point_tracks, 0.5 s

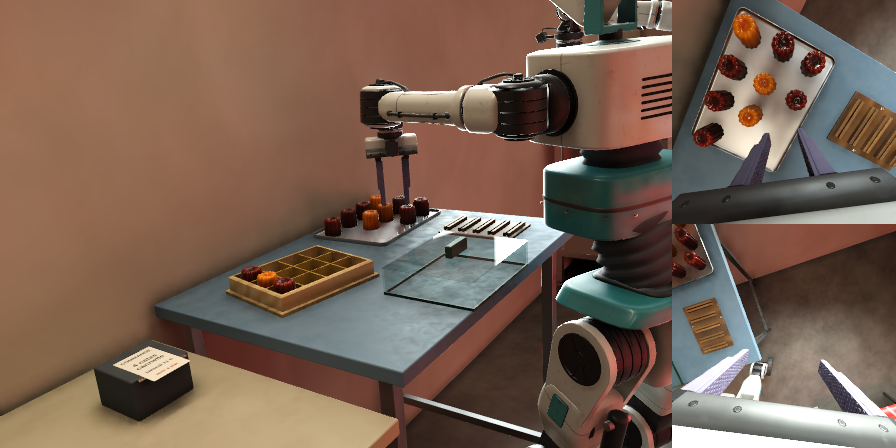R 611 -292 1693, 10 96 28, 89 -21 41, 128. L 153 -63 1677, 10 96 27, 99 -9 -4, 49. Base. Camera 508, -10 -96 -28
0: (568.2, 64.4, 1.659)
1: (546.9, 115.4, 1.662)
2: (588.7, 107.4, 1.723)
10: (390.5, 153.2, 1.645)
11: (407.4, 197.6, 1.676)
12: (380.8, 200.1, 1.679)
base: (0.000, 0.000, 0.000)

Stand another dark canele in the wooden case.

0: (568.3, 64.5, 1.659)
1: (547.0, 115.4, 1.662)
2: (588.7, 107.5, 1.723)
10: (402.6, 152.7, 1.702)
11: (418.6, 195.5, 1.734)
12: (392.9, 198.0, 1.736)
